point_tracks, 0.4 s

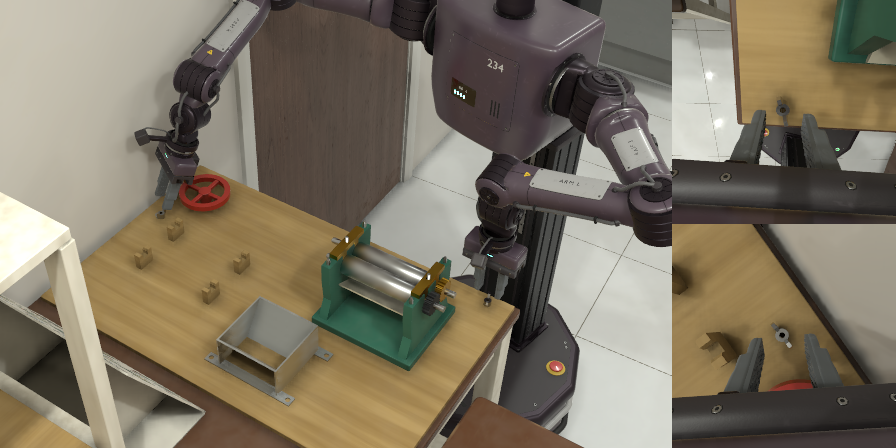R -367 -57 2091, -34 79 51, -43 -61 66, 38. L 299 123 1901, 0 74 67, -82 -39 43, 34. Base. Camera 1432, 0 -74 -67
0: (178.0, 149.9, 2.030)
1: (167.7, 204.5, 2.071)
2: (159.1, 188.4, 2.110)
10: (495.3, 241.4, 1.821)
11: (476.2, 280.6, 1.913)
12: (500.6, 292.1, 1.890)
base: (0.000, 0.000, 0.000)

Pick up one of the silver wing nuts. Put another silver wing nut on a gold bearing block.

0: (178.2, 150.7, 2.029)
1: (167.9, 205.4, 2.070)
2: (159.3, 189.3, 2.109)
10: (495.7, 242.0, 1.820)
11: (476.6, 281.1, 1.912)
12: (501.0, 292.6, 1.889)
